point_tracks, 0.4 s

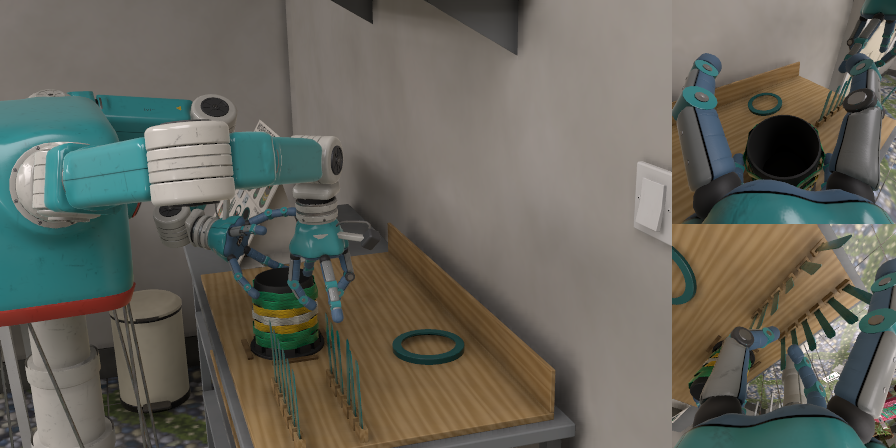R -20 113 1316, 5 95 29, -97 12 -22, 17, tips 0 -16 123, 96 0 108, 0 15 123, -96 0 108. L -102 48 1541, 90 23 -38, -24 -46 -86, 126, tips 0 79 119, 79 0 118, 0 -84 116, -84 0 116. Base. Camera 1492, -4 -96 -29
0: (316.5, 221.9, 1.280)
1: (333.4, 297.7, 1.320)
2: (308.9, 301.2, 1.312)
3: (0.000, -0.016, 0.123)
4: (0.096, 0.000, 0.108)
5: (0.000, 0.015, 0.123)
6: (-0.096, 0.000, 0.108)
10: (217.2, 234.3, 1.587)
11: (262.8, 231.7, 1.479)
12: (288.1, 268.1, 1.604)
13: (0.000, 0.079, 0.119)
14: (0.079, 0.000, 0.118)
15: (0.000, -0.084, 0.116)
16: (-0.084, 0.000, 0.116)
base: (0.000, 0.000, 0.000)

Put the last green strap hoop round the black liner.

0: (316.7, 222.0, 1.280)
1: (333.6, 297.8, 1.320)
2: (309.1, 301.3, 1.312)
4: (0.096, 0.000, 0.109)
5: (0.000, 0.015, 0.124)
6: (-0.097, 0.000, 0.108)
10: (217.2, 232.7, 1.586)
11: (263.0, 230.0, 1.478)
12: (288.1, 266.5, 1.603)
13: (0.000, 0.091, 0.111)
14: (0.092, 0.000, 0.111)
15: (0.000, -0.091, 0.111)
16: (-0.091, 0.000, 0.111)
